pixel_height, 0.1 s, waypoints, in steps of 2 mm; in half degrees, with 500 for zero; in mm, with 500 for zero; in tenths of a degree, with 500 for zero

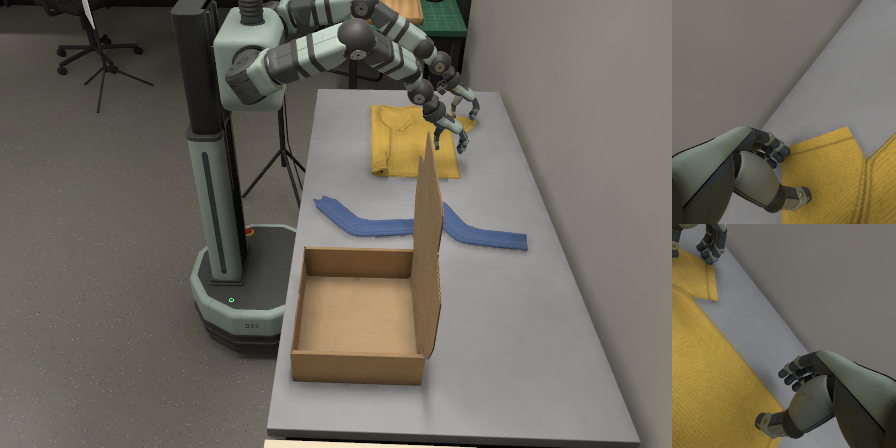R 323 859 1427, 0 100 0, 100 0 -3, 50, tips 12 8 104, 18 71 105, 4 71 105, -11 71 102. L 415 896 1681, -1 100 0, -100 -1 3, 44, tips 12 -11 105, 18 -68 105, 4 -68 105, -10 -68 102. Base. Camera 1702, 0 63 78, 100 0 0

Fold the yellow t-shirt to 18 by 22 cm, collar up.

R447146422501500501501t500500500i500500500m500500500r500500500 L462118399500500498499t500500500i500500500m500501500r500500500 B500500500
